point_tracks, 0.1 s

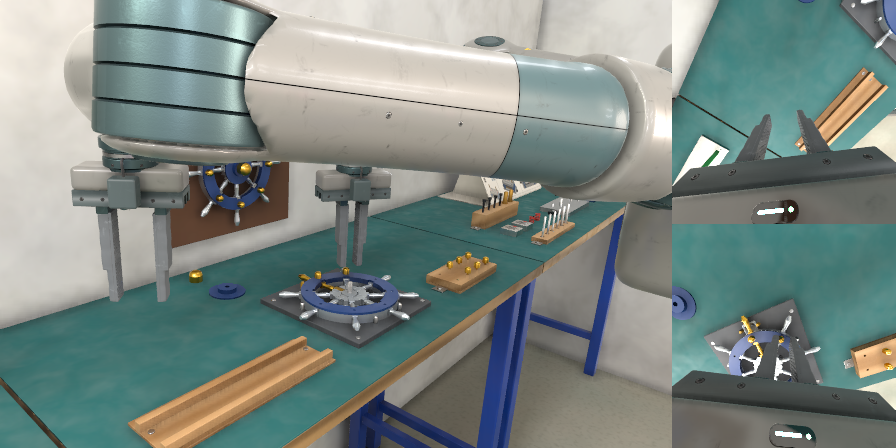R 25 65 983, -4 95 29, 94 -6 32, 20. L -257 86 689, -5 95 29, 100 2 9, 48. Base. Camera 1186, 4 -96 -29
0: (351.7, 195.3, 0.948)
1: (338.4, 258.4, 0.977)
2: (358.3, 256.7, 0.990)
10: (132.8, 200.3, 0.654)
11: (165.6, 289.1, 0.692)
12: (112.2, 288.7, 0.686)
base: (0.000, 0.000, 0.000)

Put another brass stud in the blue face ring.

0: (373.2, 186.3, 0.958)
1: (359.5, 249.1, 0.986)
2: (378.9, 247.5, 0.999)
10: (133.0, 200.1, 0.654)
11: (165.7, 289.0, 0.692)
12: (112.3, 288.5, 0.686)
